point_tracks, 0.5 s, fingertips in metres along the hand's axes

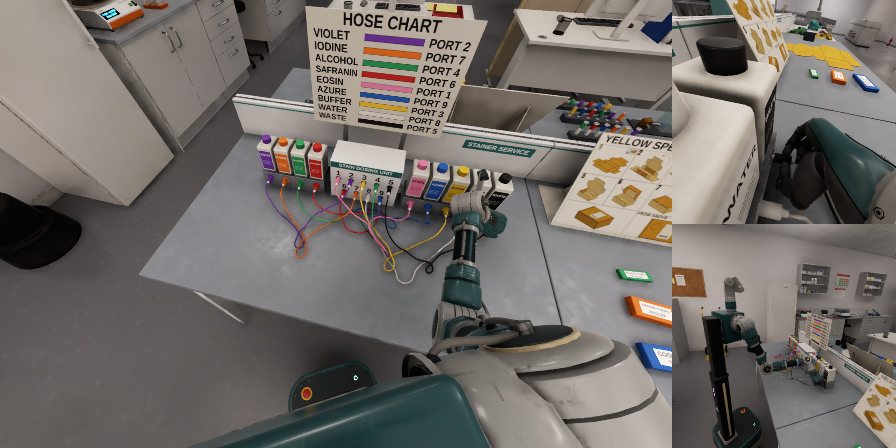R 487 -6 803, 19 13 97, 93 31 -22, 1, tips 15 36 106, 18 58 108, 7 45 62, -10 43 56, -22 41 51. Base. Head -15 56. Camera 1515, 0 -56 -83
0: (498.1, 215.6, 0.686)
1: (477.8, 220.2, 0.805)
2: (484.3, 222.1, 0.801)
3 thumb: (0.015, 0.036, 0.106)
4 index: (0.018, 0.058, 0.108)
5 middle: (0.007, 0.045, 0.062)
6 ring: (-0.010, 0.043, 0.056)
7 little: (-0.022, 0.041, 0.051)
base: (0.000, 0.000, 0.000)
head: (-0.262, 0.978)

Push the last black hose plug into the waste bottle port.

0: (497.5, 211.9, 0.691)
1: (477.9, 216.9, 0.810)
2: (484.2, 218.9, 0.805)
3 thumb: (0.022, 0.062, 0.087)
4 index: (0.024, 0.032, 0.089)
